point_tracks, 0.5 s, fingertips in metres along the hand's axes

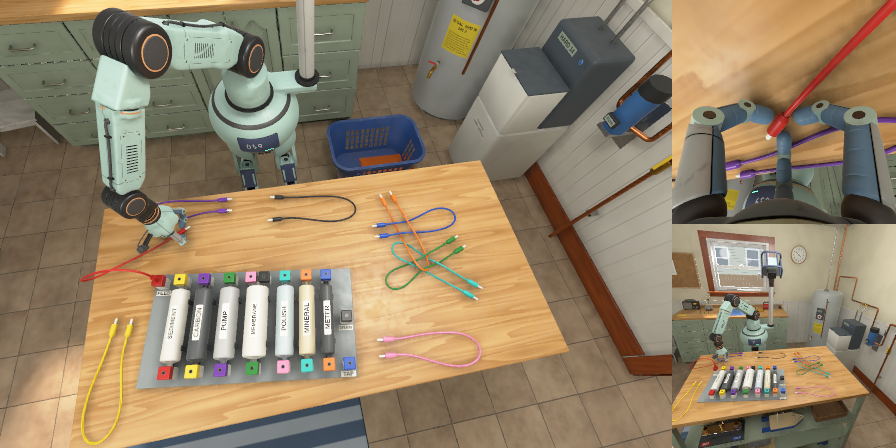R -494 28 1004, 7 35 94, -66 -68 30, 26, tips 0 -22 133, 18 10 132, -18 11 133. Base. Camera 937, 4 -44 -90
0: (156.5, 218.2, 0.891)
1: (182.8, 237.0, 0.997)
2: (175.2, 226.9, 1.011)
3 thumb: (0.000, -0.022, 0.133)
4 index: (0.018, 0.010, 0.132)
5 middle: (-0.018, 0.011, 0.133)
base: (0.000, 0.000, 0.000)

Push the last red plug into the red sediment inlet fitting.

0: (156.5, 218.2, 0.892)
1: (182.0, 235.9, 0.998)
2: (176.1, 228.0, 1.009)
3 thumb: (0.000, -0.018, 0.133)
4 index: (0.009, 0.005, 0.132)
5 middle: (-0.016, 0.009, 0.132)
